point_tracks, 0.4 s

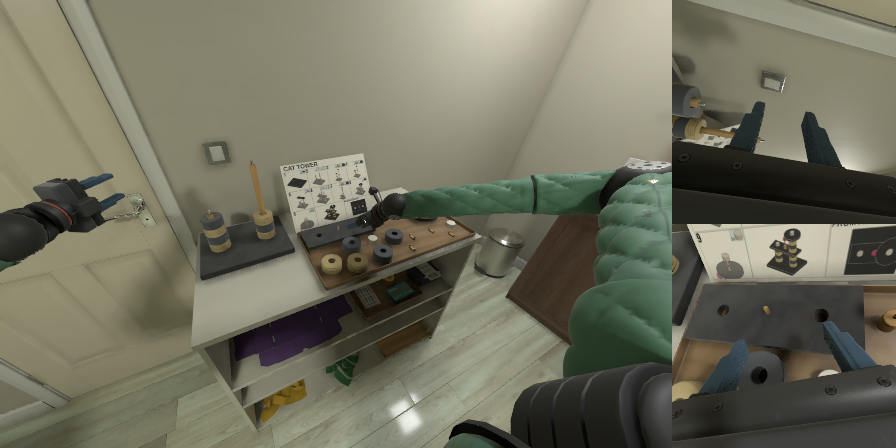R 88 -7 902, -51 24 83, 74 -38 56, 86. L -569 -93 567, 6 -56 82, 0 -82 -57, 44. Base. Head -22 34. Camera 1466, 0 -82 -57
0: (376.5, 213.0, 0.803)
1: (347.6, 226.3, 0.873)
2: (365.6, 216.4, 0.932)
10: (59.7, 211.0, 0.468)
11: (103.1, 174.4, 0.549)
12: (117.3, 197.5, 0.585)
base: (0.000, 0.000, 0.000)
head: (-0.388, 0.595)

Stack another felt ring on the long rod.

0: (405.0, 215.0, 0.814)
1: (374.2, 228.0, 0.884)
2: (390.3, 218.1, 0.943)
10: (59.8, 210.6, 0.468)
11: (103.2, 174.1, 0.549)
12: (117.4, 197.1, 0.585)
head: (-0.386, 0.595)
